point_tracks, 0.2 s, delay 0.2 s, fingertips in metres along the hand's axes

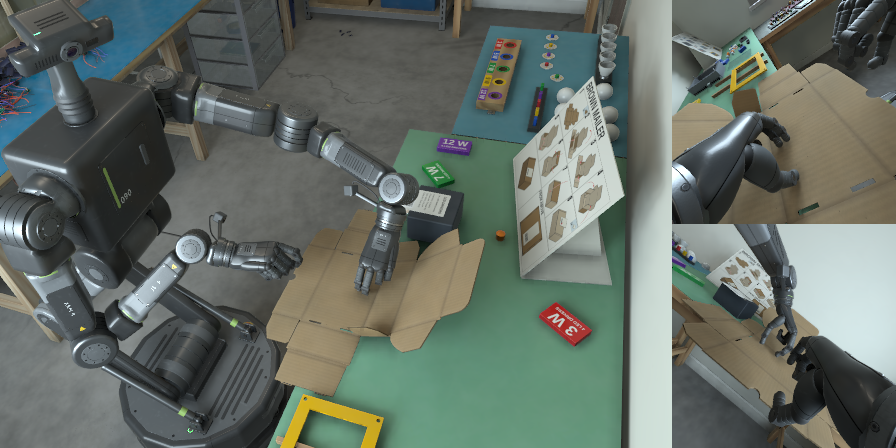R -104 110 1296, 64 58 50, 76 -39 -52, 28, tips 16 17 107, 16 77 107, 6 43 74, -10 40 66, -21 39 60. L 72 123 1297, -7 68 73, 34 -67 65, 44, tips 14 -17 125, 24 -77 125, 6 -75 125, -10 -40 66, -21 -39 60. Base. Camera 1825, -9 -70 -70
0: (251.7, 241.5, 1.236)
1: (281.6, 275.1, 1.309)
2: (297.0, 267.7, 1.284)
3 thumb: (0.016, 0.017, 0.107)
4 index: (0.016, 0.077, 0.107)
5 middle: (0.006, 0.043, 0.074)
6 ring: (-0.010, 0.040, 0.066)
7 little: (-0.021, 0.039, 0.060)
10: (372.7, 242.5, 1.209)
11: (370.9, 266.6, 1.318)
12: (362.2, 287.4, 1.276)
13 thumb: (0.014, -0.017, 0.125)
14 index: (0.024, -0.077, 0.125)
15 middle: (0.006, -0.075, 0.125)
16 ring: (-0.010, -0.040, 0.066)
17 little: (-0.021, -0.039, 0.060)
base: (0.000, 0.000, 0.000)

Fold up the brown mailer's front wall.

0: (255.0, 255.0, 1.261)
1: (284.4, 287.1, 1.334)
2: (299.4, 279.9, 1.309)
3 thumb: (0.016, 0.016, 0.107)
10: (373.2, 246.3, 1.219)
11: (371.2, 268.7, 1.330)
12: (362.6, 290.5, 1.287)
13 thumb: (0.017, -0.019, 0.125)
15 middle: (0.004, -0.084, 0.128)
17 little: (-0.021, -0.040, 0.059)
